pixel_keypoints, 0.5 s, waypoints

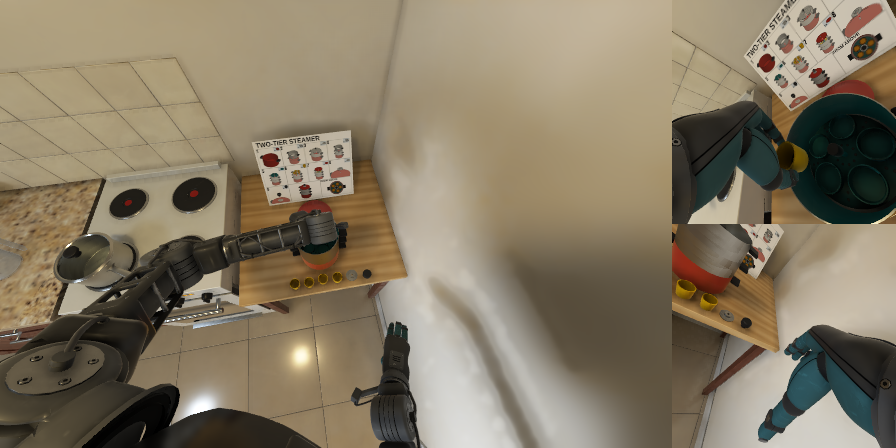R 165 366 669, 20 37 91, 23 -92 32, 96, tips 15 -12 123, 21 106 124, 4 106 125, -13 107 122. L -119 34 784, -23 56 80, 49 77 -41, 21, tips 15 -22 124, 16 -70 125, 6 -45 64, -11 -42 58. Base. Head 25 63. Camera 1740, 0 -45 -89

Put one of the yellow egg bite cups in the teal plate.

R555690500551713500557650500i500500500r500500500 L473498541472531539468523530t501493499i501506499m500500500r500500500 B500500500
